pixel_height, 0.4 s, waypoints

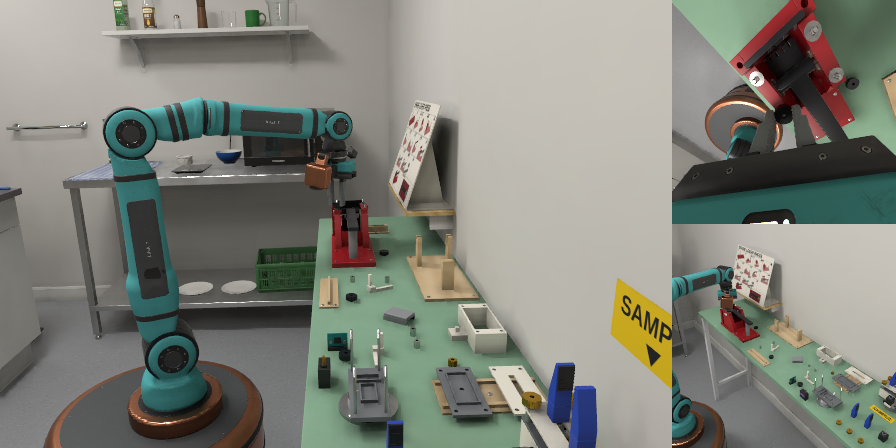R -6 346 1519, 0 100 0, 92 0 -40, 23. Camera 490, -1 26 96, 100 3 0

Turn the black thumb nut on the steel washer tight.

R336200145500562500477
